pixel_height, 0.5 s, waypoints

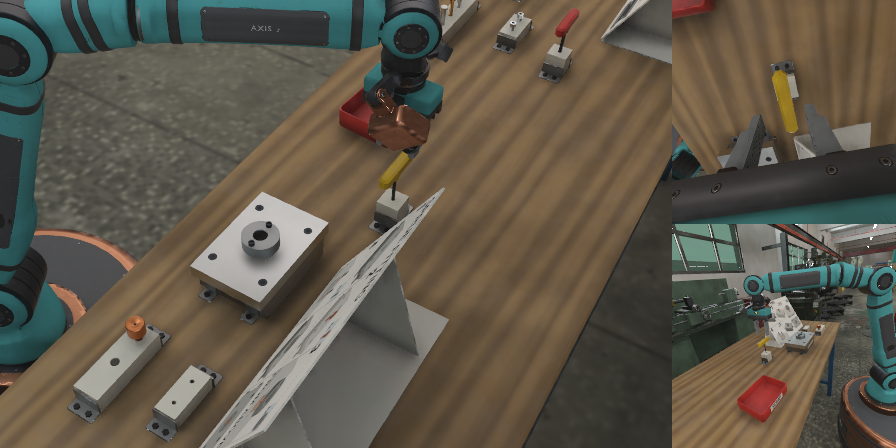R 113 873 988, 0 100 0, 85 0 -52, 46. Camera 1041, 1 73 68, 100 -2 0

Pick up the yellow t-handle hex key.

R393185072500501500500
